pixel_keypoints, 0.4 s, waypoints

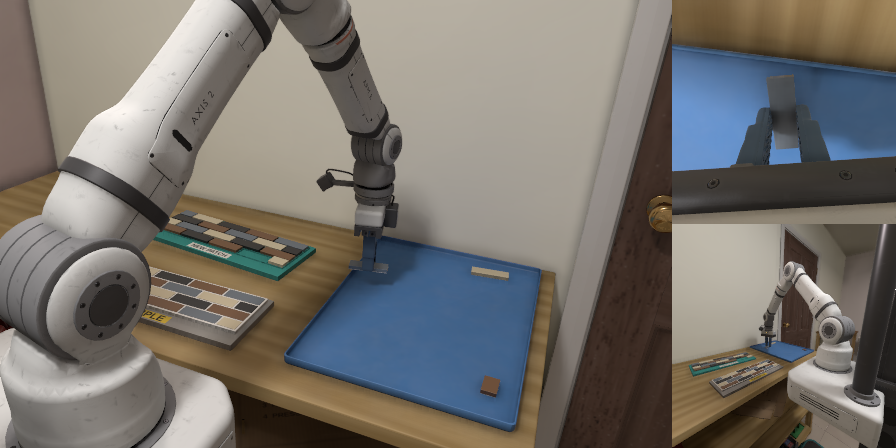R 61 67 1031, -3 91 42, 18 -41 89, 21. Base. Camera 549, 4 -91 -42

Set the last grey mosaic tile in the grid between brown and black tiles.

R460444549457534556461527537 B500500500
